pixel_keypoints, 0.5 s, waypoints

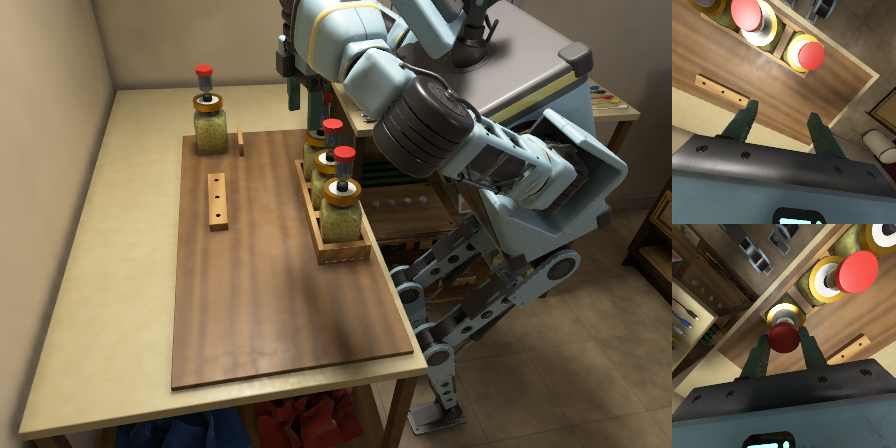R -30 -289 1082, 8 80 60, -31 59 -74, 40. L -58 -197 861, -6 77 64, 47 58 -66, 70. Base. Camera 735, 5 -77 -64

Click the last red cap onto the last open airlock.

R487227498490302497483314506 L468233500 B500500500
